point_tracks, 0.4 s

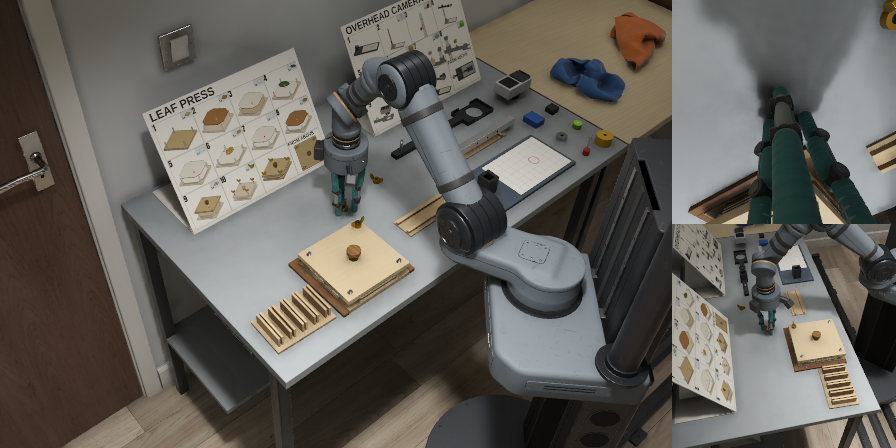R 21 -44 1797, -1 70 71, 65 -53 54, 31. Base. Camera 2057, 1 -71 -71
0: (344.5, 166.8, 1.711)
1: (336.6, 210.1, 1.783)
2: (350.5, 199.0, 1.811)
base: (0.000, 0.000, 0.000)

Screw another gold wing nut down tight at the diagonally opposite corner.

0: (344.5, 166.5, 1.711)
1: (339.6, 207.4, 1.788)
2: (347.5, 201.0, 1.804)
